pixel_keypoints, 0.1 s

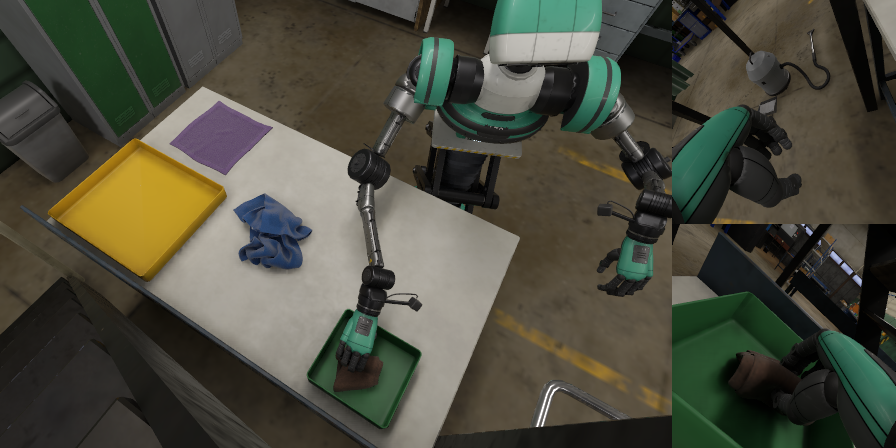R 56 342 955, -15 77 63, -30 57 -77, 13, tips 14 35 123, 21 63 125, 4 63 125, -13 59 122, -28 60 110. L 675 137 964, -2 49 87, 17 -86 48, 32, tips 15 -24 124, 21 -70 125, 4 -71 125, -12 -71 122, -28 -73 109. Base. Camera 1044, 1 -50 -86

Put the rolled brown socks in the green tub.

R531661498524691504519714493t501487501i500511500m500511500r500513500l500513501 L797550500762563502766595498t500500500i500501500m500500500r500500500l500500500 B500500500
